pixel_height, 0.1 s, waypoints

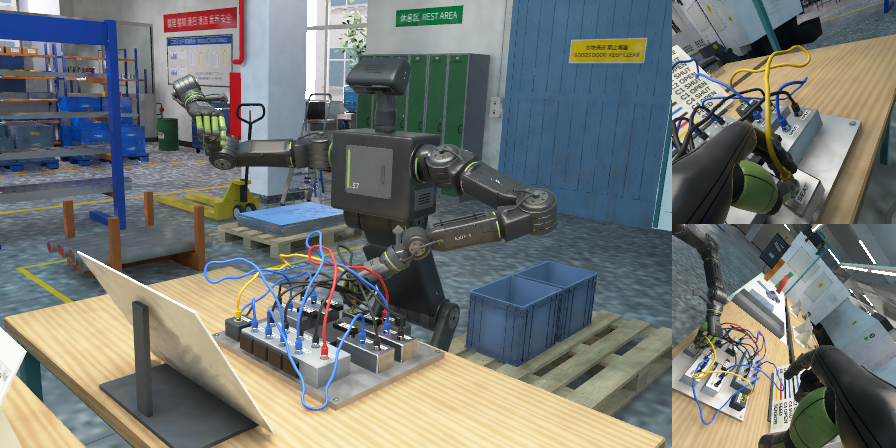R -318 180 1647, 15 94 -32, 58 -34 -74, 48, tips 14 3 124, 15 90 125, 6 43 75, -10 40 66, -21 39 59. L 63 538 1469, -18 95 24, 98 15 14, 5, tips 17 -38 124, 24 -56 125, 6 -58 125, -10 -43 56, -22 -42 51. Base. Camera 612, 1 23 97, 100 -3 0

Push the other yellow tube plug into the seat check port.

R214146432500499499500t500500500i499500499m500500499r500501499l501500500 L354301070500500499495t500484494i498507497m500509496r500501501l501500500 B500499500
